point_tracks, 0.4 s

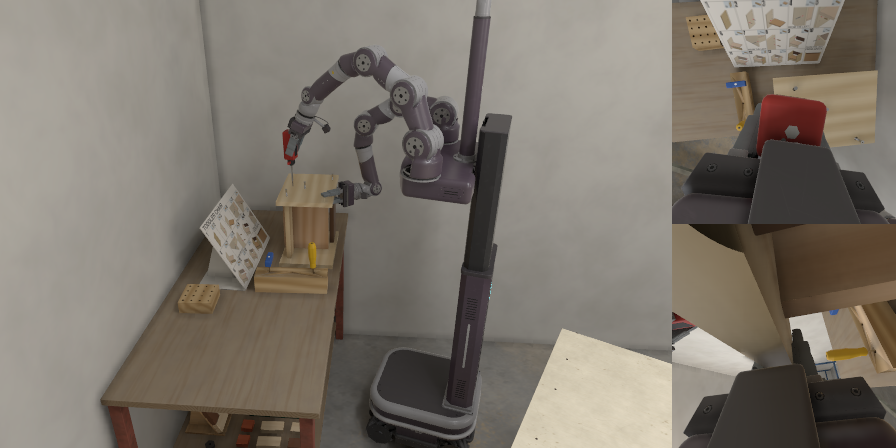R -44 -101 2101, -87 23 -43, 0 89 46, 22. L -160 -276 1964, -36 77 53, 34 -43 84, 46. Base. Camera 1908, 0 -89 -45
0: (350.0, 191.5, 2.153)
1: (323.9, 192.7, 2.091)
2: (324.1, 202.4, 2.111)
10: (302.2, 120.6, 1.901)
11: (295.3, 146.0, 1.992)
12: (288.2, 151.5, 1.937)
base: (0.000, 0.000, 0.000)

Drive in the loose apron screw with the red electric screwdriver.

0: (349.8, 190.8, 2.153)
1: (323.8, 194.7, 2.097)
2: (323.9, 199.3, 2.106)
10: (298.6, 121.7, 1.933)
11: (291.1, 146.7, 2.021)
12: (284.4, 151.1, 1.975)
